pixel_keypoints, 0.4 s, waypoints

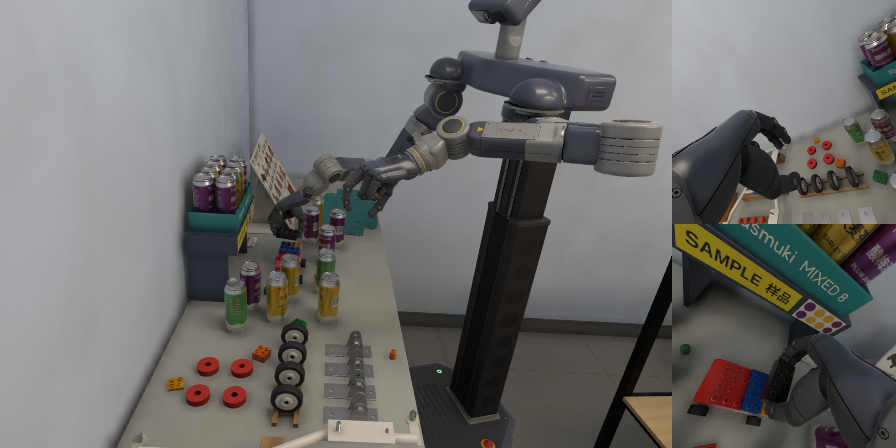R -145 23 1416, -5 91 41, -97 -14 20, 57, tips 15 11 124, 24 83 126, 7 83 125, -10 42 56, -22 41 51. L 52 -34 981, -42 86 29, 87 29 40, 41, tips 15 -19 124, 24 -75 126, 7 -75 126, -10 -40 66, -21 -39 60. Base. Camera 1568, 6 -91 -42

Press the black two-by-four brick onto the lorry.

R452473474463531479442528470t503539490i498478497m499480495r499501499l501499501 L549396501537480502510466499t499501500i500500500m500500500r500500500l500500500 B500500500
